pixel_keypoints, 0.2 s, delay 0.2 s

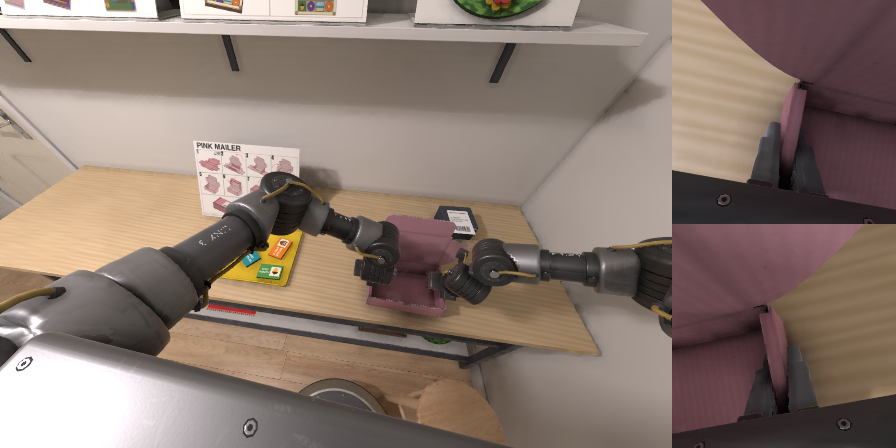R 324 190 720, 9 25 96, 98 14 -13, 8. L 118 160 745, 9 26 96, 98 14 -13, 9. Base. Head 11 49. Camera 700, 0 -66 -75

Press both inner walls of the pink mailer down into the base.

R604581509587581507594583509 L528562511529566510524565509 B500500500
